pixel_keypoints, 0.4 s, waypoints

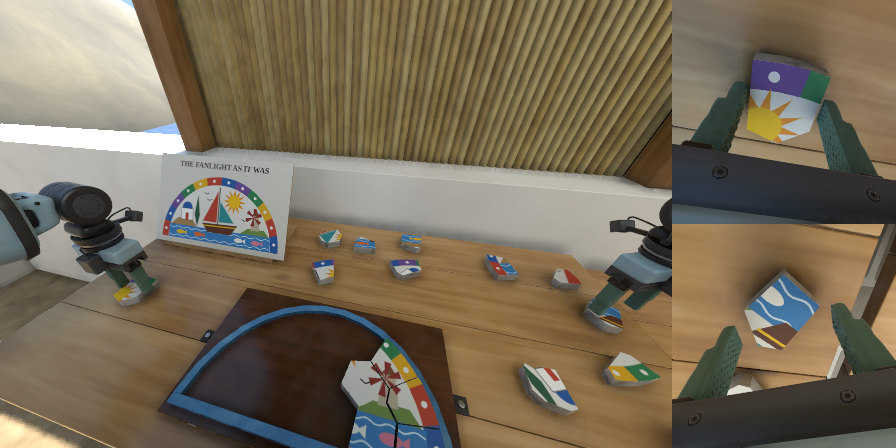R 554 160 442, 0 84 54, 99 -8 12, 75. L -459 138 509, 0 84 54, 97 13 -20, 59. Base. Camera 425, 0 -84 -55

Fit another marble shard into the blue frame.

L268522491307589498288583487 B500500500
